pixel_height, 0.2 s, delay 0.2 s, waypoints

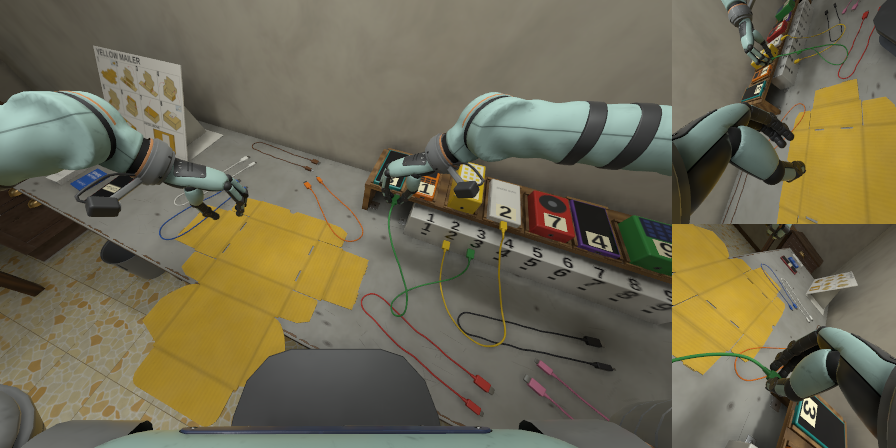R 124 345 319, 1 100 0, -89 0 45, 8, tips 13 28 105, 20 48 105, 5 48 105. L -200 320 261, 0 100 0, -93 0 -37, 28, tips 13 -19 104, 20 -59 105, 5 -60 105. Base. Head 0 48. Camera 536, 0 81 59, 100 0 0

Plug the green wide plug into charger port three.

R394197191500500500492t501517494i497490496m499492496 L226211217500501500501t500500500i500500500m500500500 B505509530
